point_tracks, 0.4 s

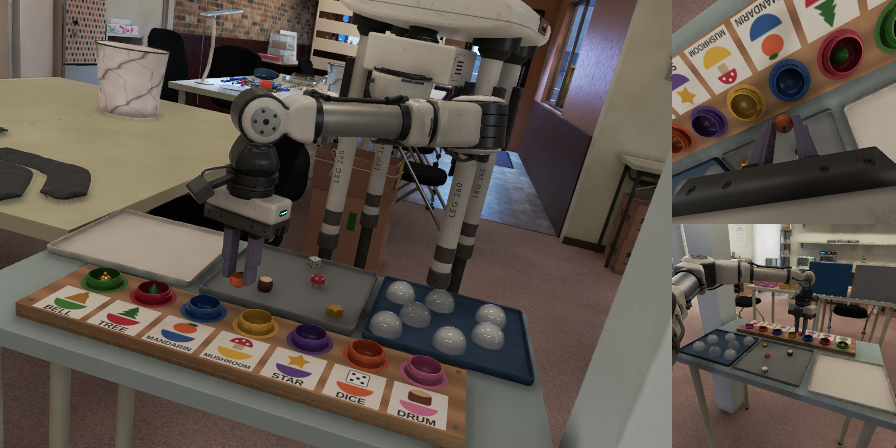R -137 68 786, -17 93 32, -88 -29 38, 25. Base. Camera 411, 17 -93 -32
0: (248.9, 190.9, 0.747)
1: (251.5, 276.1, 0.778)
2: (226.1, 265.8, 0.795)
base: (0.000, 0.000, 0.000)

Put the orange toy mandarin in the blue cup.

0: (215.9, 199.7, 0.720)
1: (219.0, 287.5, 0.750)
2: (194.8, 277.3, 0.766)
